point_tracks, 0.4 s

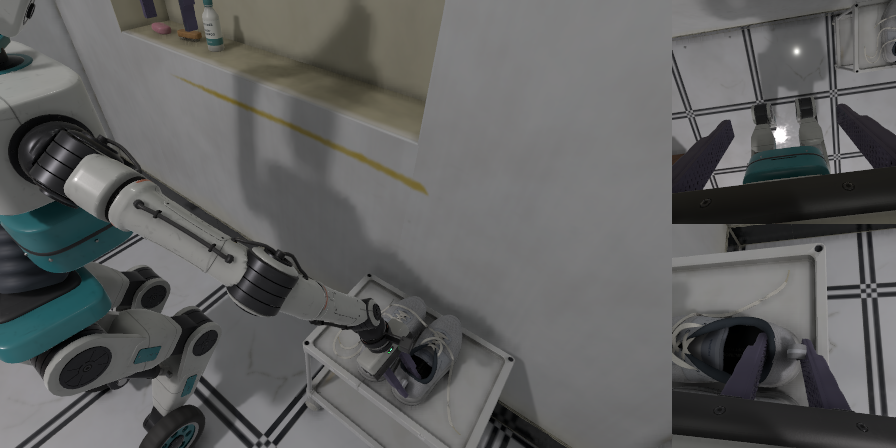R 176 385 902, 46 76 46, -68 64 -36, 40. L -335 -415 747, -2 73 68, 79 43 -44, 128. Camera 1369, 2 -73 -68
0: (388.0, 352.7, 0.846)
1: (415.3, 372.5, 0.912)
2: (400.0, 392.1, 0.891)
10: (149.0, -58.6, 0.666)
11: (191.0, 23.1, 0.715)
12: (147.1, 9.4, 0.780)

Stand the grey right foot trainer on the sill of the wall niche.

0: (390.3, 341.7, 0.805)
1: (417.7, 364.8, 0.869)
2: (404.4, 381.7, 0.852)
10: (148.7, -58.8, 0.665)
11: (190.8, 23.0, 0.715)
12: (146.9, 9.3, 0.779)
